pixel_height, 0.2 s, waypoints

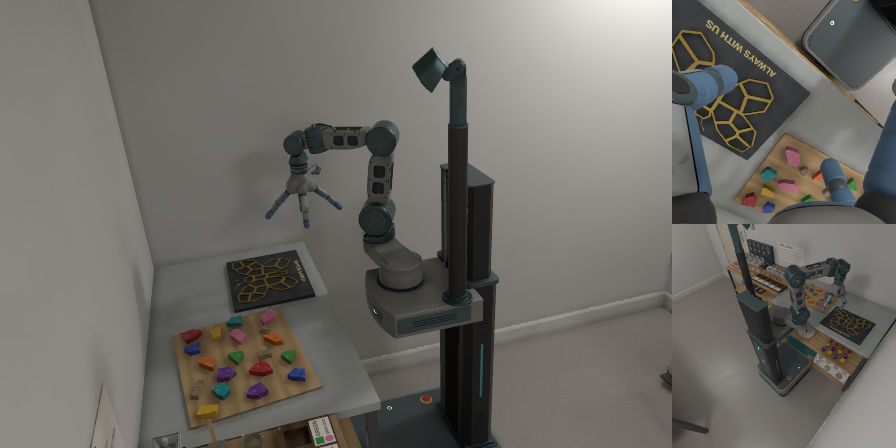R -173 767 1807, 0 100 1, 15 1 -99, 116, tips 0 -66 158, 124 0 138, 0 69 158, -124 0 138. Base. Camera 1042, -3 41 91, 100 8 0

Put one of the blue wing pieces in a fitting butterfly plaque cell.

R302241229499501500465t500519500i500500500m500482500r500500500 B500500500
